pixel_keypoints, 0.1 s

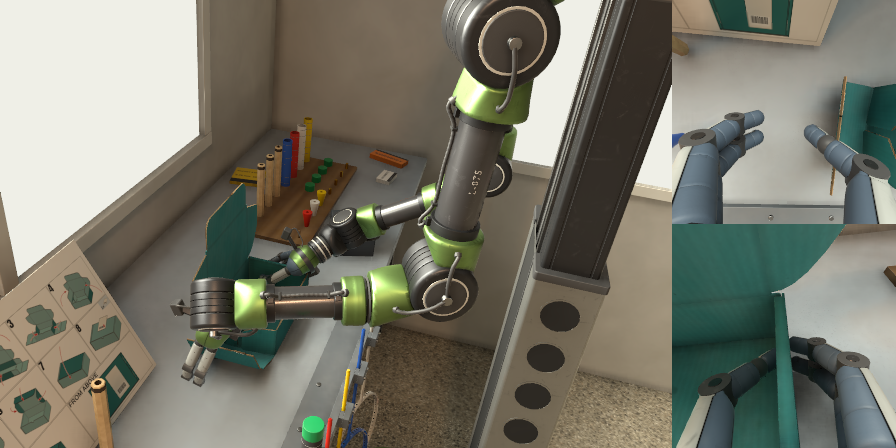R -169 123 1516, -81 36 47, 27 -47 84, 5, tips 0 -10 142, 12 12 144, -12 12 144. L -241 254 1145, -34 75 57, 28 -50 82, 41, tips 0 30 145, 12 -29 146, -12 -29 146. Base. Camera 920, 9 -86 -51

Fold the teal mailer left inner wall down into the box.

R468556504427582505430576501t500507497i500494498m500494498 L381644501374690504358728500t500500500i500500500m500500500 B500500500
